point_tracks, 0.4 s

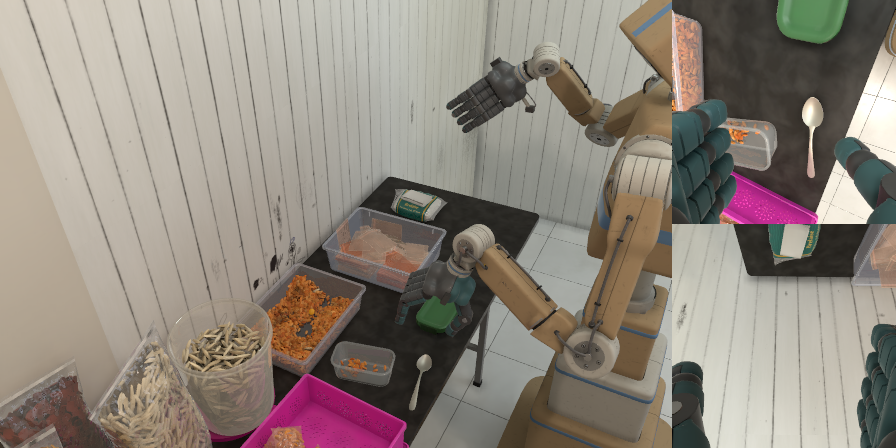R 426 -375 1921, -61 32 72, -52 52 -67, 156, tips 0 -96 181, 43 93 184, 14 93 184, -14 93 184, -43 93 184. L 235 233 1558, -28 71 64, 90 43 -8, 103, tips 0 65 181, 43 -64 184, 14 -64 184, -14 -64 184, -43 -64 184. Camera 2031, -6 -81 -58
0: (503.4, 83.7, 1.834)
1: (482.3, 91.5, 1.980)
2: (461.2, 113.8, 1.861)
3: (0.000, -0.096, 0.181)
4: (0.043, 0.093, 0.184)
5: (0.014, 0.093, 0.184)
6: (-0.014, 0.093, 0.184)
7: (-0.043, 0.093, 0.184)
10: (447.1, 284.4, 1.482)
11: (450.6, 326.2, 1.553)
12: (406.0, 304.7, 1.563)
13: (0.000, 0.065, 0.181)
14: (0.043, -0.064, 0.184)
15: (0.014, -0.064, 0.184)
16: (-0.014, -0.064, 0.184)
17: (-0.043, -0.064, 0.184)

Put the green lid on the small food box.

0: (503.3, 83.7, 1.835)
1: (482.2, 91.5, 1.981)
2: (461.1, 113.8, 1.862)
10: (445.8, 278.0, 1.522)
11: (454.8, 320.6, 1.587)
12: (407.5, 298.9, 1.611)
13: (0.000, 0.071, 0.181)
14: (0.043, -0.067, 0.184)
15: (0.014, -0.067, 0.184)
16: (-0.014, -0.067, 0.184)
17: (-0.043, -0.067, 0.184)
